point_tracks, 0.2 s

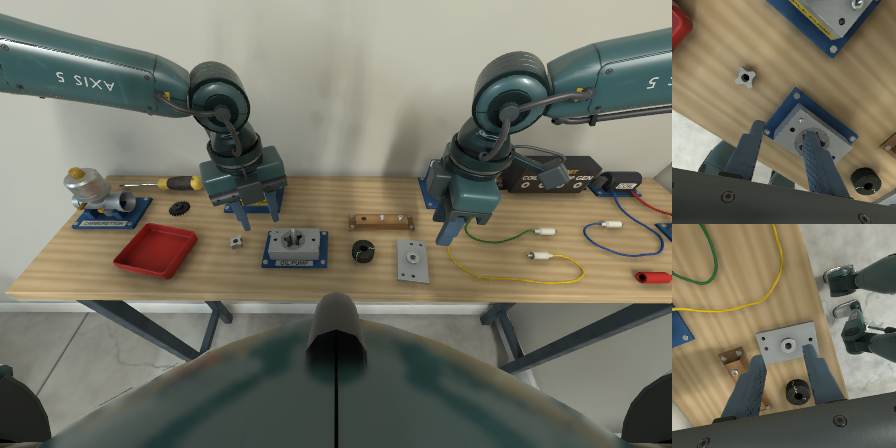R 171 4 422, 0 64 77, -14 76 -63, 38. L -134 -10 462, 1 65 76, 91 -32 26, 40. Base. Head 0 50. Camera 1335, 0 -64 -77
0: (471.6, 165.2, 0.329)
1: (439.4, 212.4, 0.440)
2: (443.8, 240.3, 0.403)
10: (239.5, 160.6, 0.370)
11: (275.4, 211.9, 0.469)
12: (241.8, 222.5, 0.454)
base: (0.000, 0.000, 0.000)
head: (0.001, 0.872)

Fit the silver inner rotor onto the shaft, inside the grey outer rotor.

0: (471.3, 165.1, 0.329)
1: (439.3, 212.3, 0.440)
2: (443.7, 240.3, 0.403)
10: (214.3, 167.4, 0.384)
11: (254.7, 217.3, 0.481)
12: (220.8, 224.6, 0.470)
